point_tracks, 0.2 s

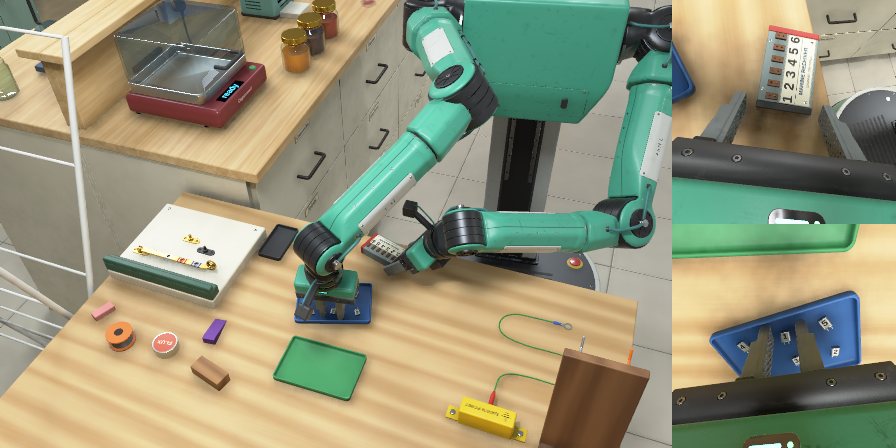R -8 171 1283, 9 62 78, -97 -10 20, 24. L 139 71 1374, -45 27 85, 66 -55 52, 76. Camera 1809, -7 -73 -68
0: (324.4, 276.3, 1.189)
1: (341.9, 311.8, 1.278)
2: (320.1, 308.9, 1.287)
10: (434.8, 242.7, 1.272)
11: (415.1, 244.0, 1.399)
12: (387.5, 270.2, 1.349)

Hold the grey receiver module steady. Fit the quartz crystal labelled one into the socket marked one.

0: (324.5, 276.4, 1.189)
1: (342.1, 311.8, 1.278)
2: (320.2, 308.9, 1.287)
10: (434.7, 242.8, 1.272)
11: (415.0, 244.1, 1.399)
12: (387.5, 270.4, 1.349)
